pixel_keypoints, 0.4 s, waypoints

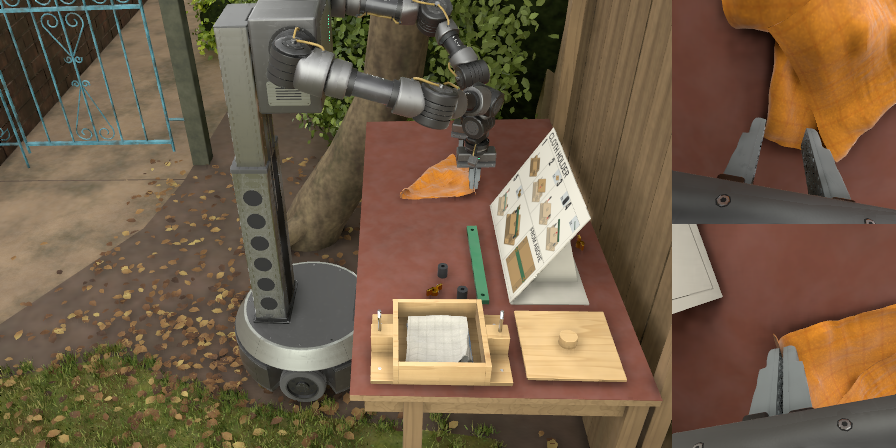R 417 -120 2021, 5 80 60, -100 1 8, 2. L 430 -220 2169, 5 80 60, -92 -20 35, 35. Base. Camera 1968, -5 -80 -59

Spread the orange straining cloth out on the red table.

R638388500641439500631439500 L633357505622403505638407505 B500500500
